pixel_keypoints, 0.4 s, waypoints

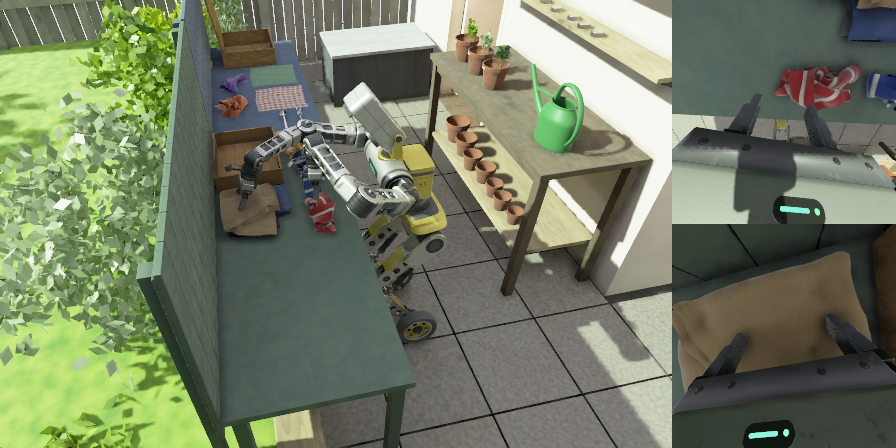R -402 -101 2012, -37 75 55, -20 -65 73, 110. L -73 -122 1798, 1 75 66, -4 -66 75, 60. Base. Camera 2112, -3 -75 -66

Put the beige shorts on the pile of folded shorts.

R414432504409480505407452504 L480410501483440501483460501 B500500500
